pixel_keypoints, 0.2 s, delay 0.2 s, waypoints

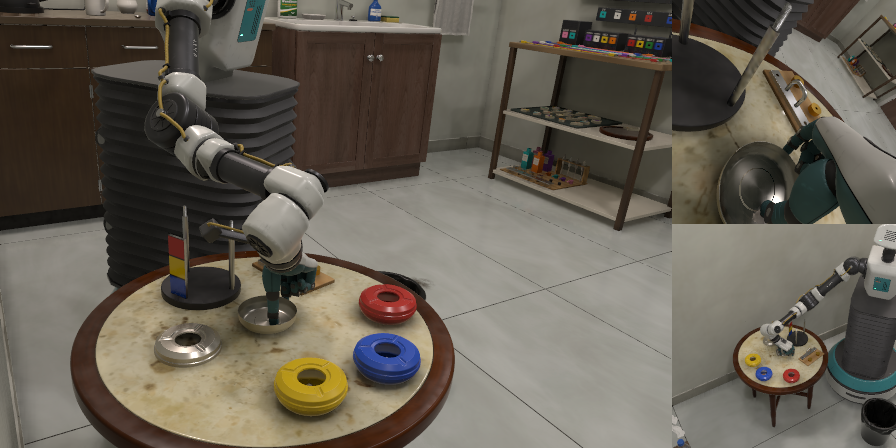R -94 141 983, -6 91 40, 17 -39 91, 40, tips 15 9 124, 15 84 126, 7 44 74, -10 40 66, -22 39 60. Base. Camera 1030, 6 -92 -38

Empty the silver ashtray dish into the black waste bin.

R445514492437630481450593503t500483500i500513500m500500500r500500500l500500500 B500500500
